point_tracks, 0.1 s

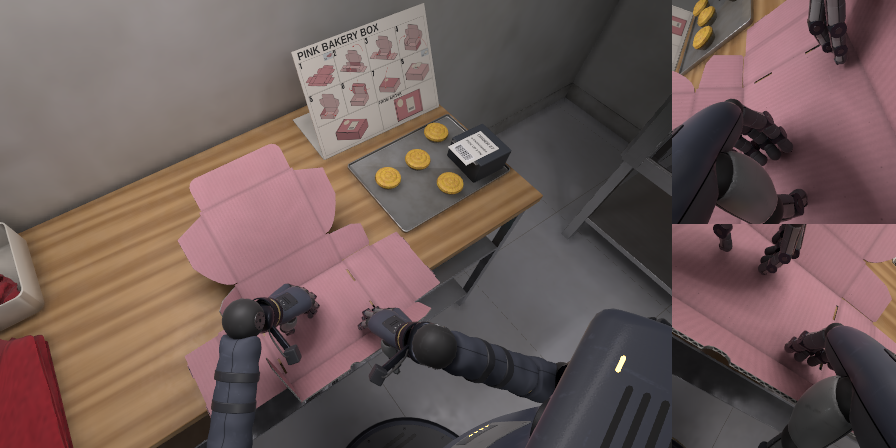R 92 261 900, -1 62 78, -55 -66 52, 96, tips 15 -12 123, 21 106 124, 4 105 126, -13 107 121, -28 104 102. L -80 215 935, 0 54 84, -68 62 -40, 38, tips 15 -20 124, 21 -73 125, 4 -74 125, -12 -74 122, -27 -77 109. Base. Camera 1728, 0 -54 -84
0: (383.5, 320.5, 0.806)
1: (395.0, 367.8, 0.870)
2: (362.3, 324.0, 0.930)
3: (0.015, -0.012, 0.123)
4: (0.021, 0.106, 0.124)
5: (0.004, 0.105, 0.126)
6: (-0.013, 0.107, 0.121)
7: (-0.028, 0.104, 0.102)
10: (294.9, 299.2, 0.833)
11: (289.7, 329.6, 0.923)
12: (308.4, 310.8, 0.946)
13: (0.015, -0.020, 0.124)
14: (0.021, -0.073, 0.125)
15: (0.004, -0.074, 0.125)
16: (-0.012, -0.074, 0.122)
17: (-0.027, -0.077, 0.109)
base: (0.000, 0.000, 0.000)

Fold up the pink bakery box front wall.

0: (380.7, 312.4, 0.813)
1: (392.5, 361.2, 0.874)
2: (360.0, 318.5, 0.936)
10: (295.4, 301.6, 0.844)
11: (290.2, 331.3, 0.933)
12: (308.6, 312.7, 0.956)
15: (0.004, -0.073, 0.125)
16: (-0.013, -0.074, 0.122)
